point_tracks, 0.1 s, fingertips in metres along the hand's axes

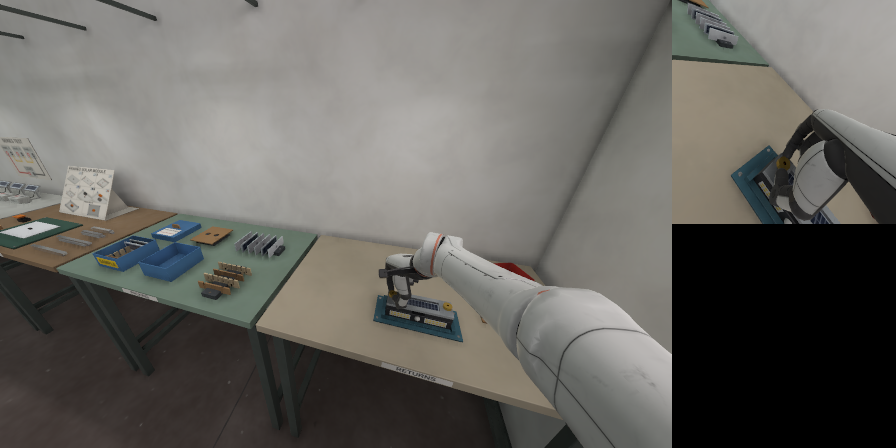R 180 225 698, -1 87 49, -9 -49 87, 9, tips 25 45 154, 25 85 156, 9 64 89, -14 61 79, -31 59 72. Base. Camera 576, 0 -89 -45
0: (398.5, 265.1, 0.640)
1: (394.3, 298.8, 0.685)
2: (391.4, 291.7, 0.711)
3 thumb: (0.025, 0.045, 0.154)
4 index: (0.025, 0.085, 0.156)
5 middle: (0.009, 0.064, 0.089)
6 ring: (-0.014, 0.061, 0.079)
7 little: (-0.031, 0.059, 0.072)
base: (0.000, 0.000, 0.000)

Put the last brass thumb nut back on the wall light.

0: (397.8, 265.3, 0.639)
1: (393.3, 297.9, 0.689)
2: (392.3, 293.0, 0.707)
3 thumb: (0.026, 0.049, 0.153)
4 index: (0.026, 0.081, 0.154)
6 ring: (-0.015, 0.060, 0.079)
